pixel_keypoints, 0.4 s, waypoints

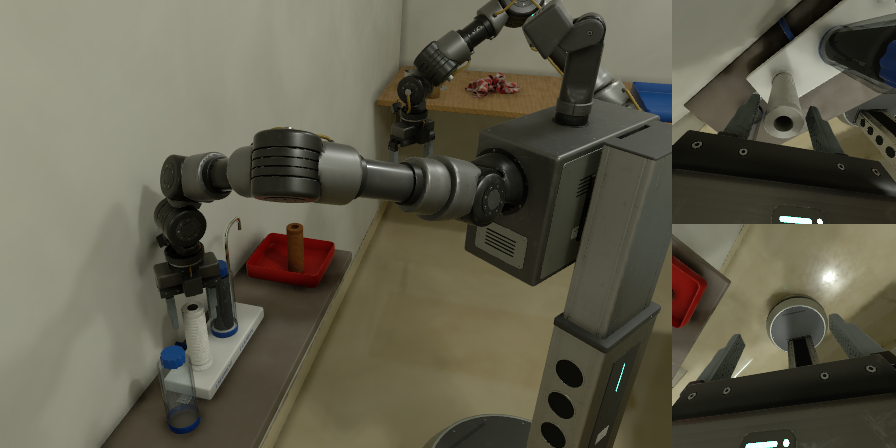R 193 -150 1531, 0 87 49, 79 -30 54, 110. L -271 176 1124, 0 87 49, 90 -21 38, 61. Base. Camera 854, 0 -87 -49

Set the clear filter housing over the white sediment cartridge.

R576347500 L350551496381621498334640495 B500500500
